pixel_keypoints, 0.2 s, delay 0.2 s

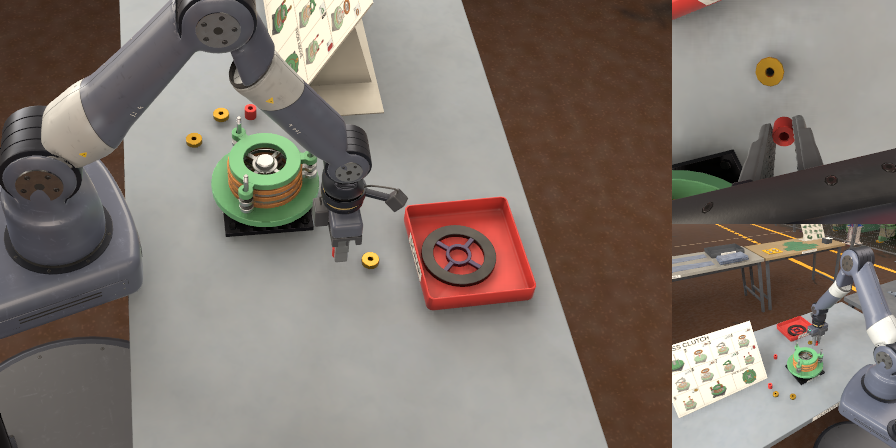R 6 39 1825, -4 64 77, 15 77 -63, 21. Base. Camera 2277, 5 -64 -77

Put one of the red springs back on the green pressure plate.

R506454495502520492503534499 B500500500
